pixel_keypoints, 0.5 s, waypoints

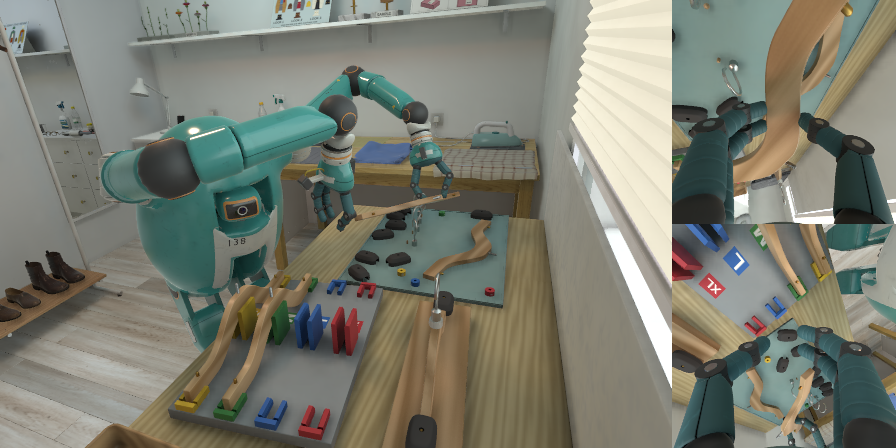R -5 -11 876, -3 79 61, -62 -50 61, 30, tips 0 -24 145, 12 23 147, -12 23 147. L 276 -80 1134, 23 97 -5, 91 -23 -35, 31, tips 0 23 144, 12 -24 146, -12 -25 146. Base. Camera 563, -7 -91 -40

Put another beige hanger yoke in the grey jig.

R531387547532464554523440560t500500500i500500500m500500500 L578393497594445463583454466t500464481i500531487m500531487 B500500500
